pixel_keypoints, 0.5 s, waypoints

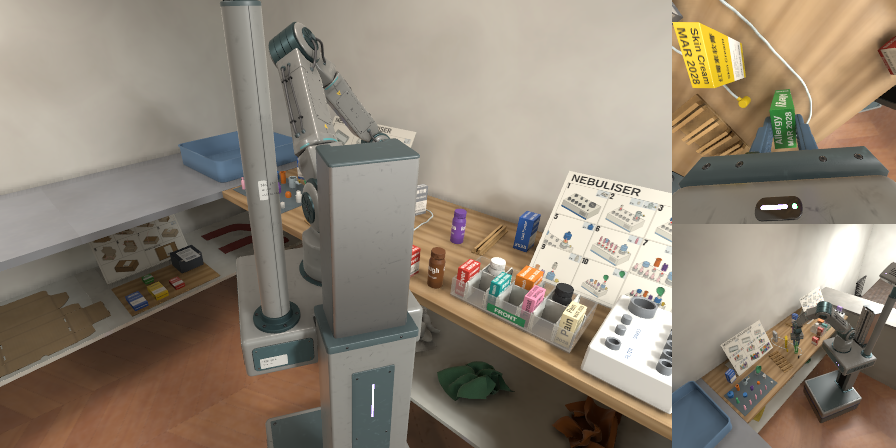R 121 -36 1254, 2 88 47, 4 46 -88, 29. Base. Camera 1450, -2 -89 -46

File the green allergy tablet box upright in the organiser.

R538415488537465486538474492 B500500500
